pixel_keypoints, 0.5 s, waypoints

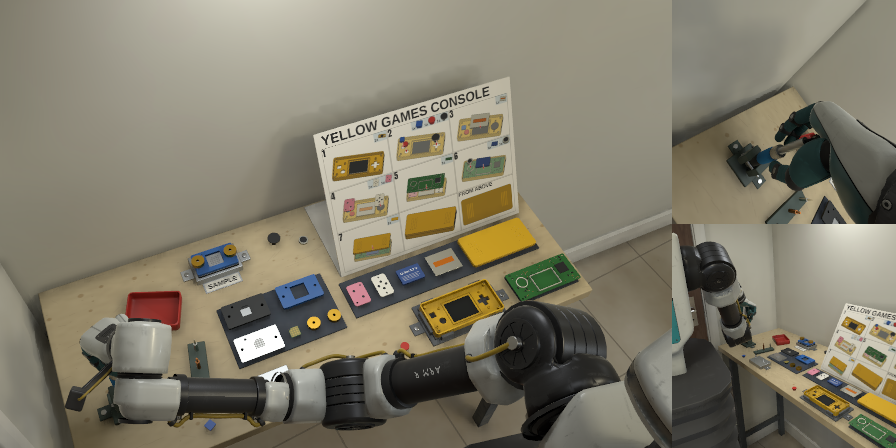R -355 234 1124, -4 60 80, -76 -54 37, 26, tips 15 27 124, 24 67 125, 6 68 125, -10 41 66, -21 39 60. Base. Camera 1993, 4 -59 -80

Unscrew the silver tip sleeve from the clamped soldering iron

R260665499283737495273698503t500500500i500500500m500500500r500499500l500500500 B500500500
